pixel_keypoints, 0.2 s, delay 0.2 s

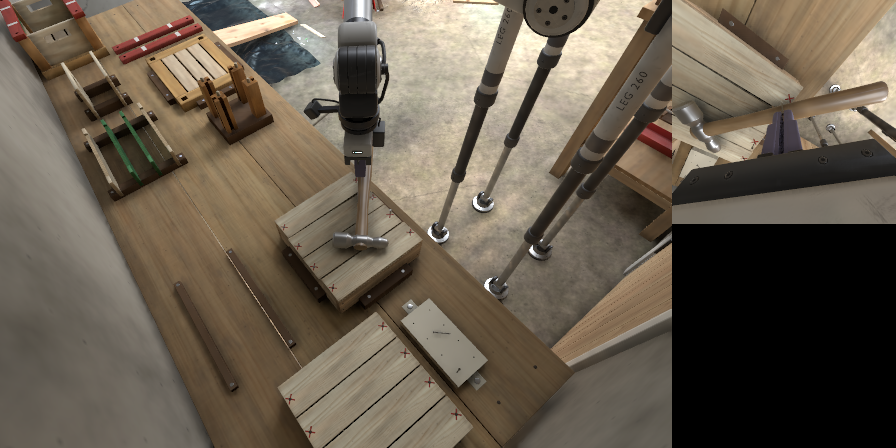R 49 -110 750, 7 54 84, 9 -84 54, 2. Base. Camera 686, -7 -54 -84

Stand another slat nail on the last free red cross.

R523351502523423504524414500 B500500500
